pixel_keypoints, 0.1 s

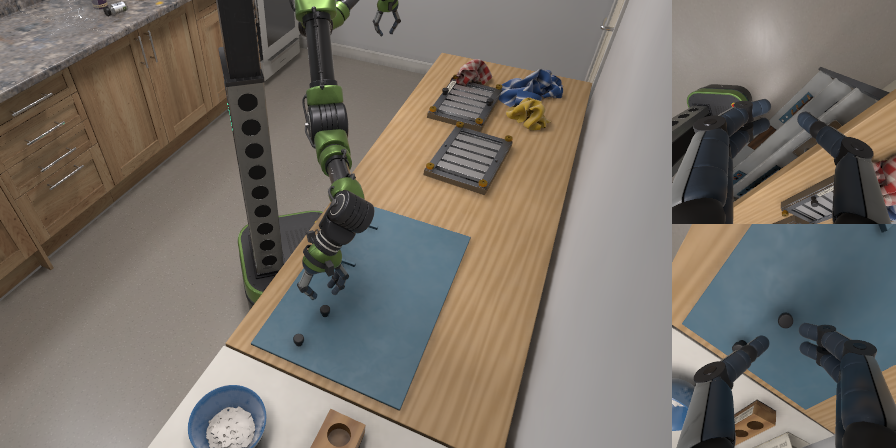R -30 157 1193, 0 72 70, 89 -31 32, 33, tips 0 -25 146, 12 25 146, -12 25 146. L 216 -833 2174, 0 72 69, 98 -15 15, 30, tips 0 24 145, 12 -23 146, -12 -23 147. Base. Camera 1904, 0 -72 -69

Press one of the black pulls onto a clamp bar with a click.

R486554510478609510495599508i500500501m500500500 L551169500555211501542212500t500499500i500500500m500500500 B500500500
